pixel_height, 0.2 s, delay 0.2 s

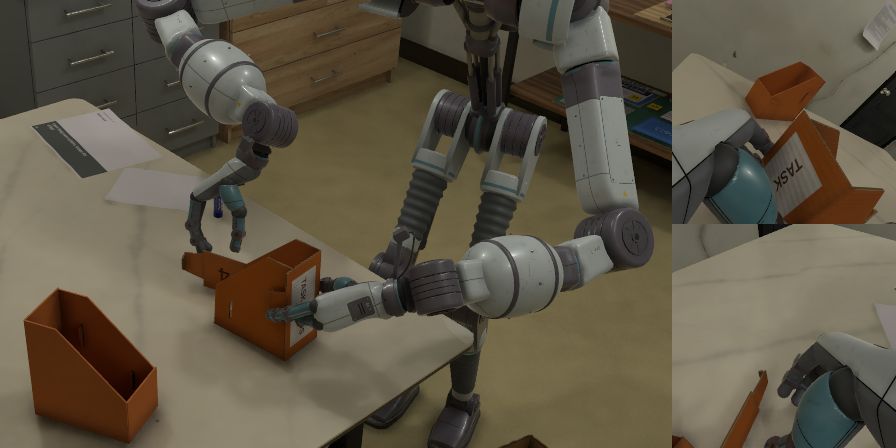R -157 1078 1638, 11 86 -49, -90 30 32, 49, tips 21 23 153, 30 93 155, 6 93 155. L 0 1048 1425, -65 42 63, 67 -9 74, 59, tips 21 -4 154, 22 -112 155, 9 -56 79. Base. Camera 1153, 3 53 85, 100 -6 0

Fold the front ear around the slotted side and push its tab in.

R217243074500493500501t500500500i500500500m500500500 L296300105500500500485t500490500i501509501m500500500
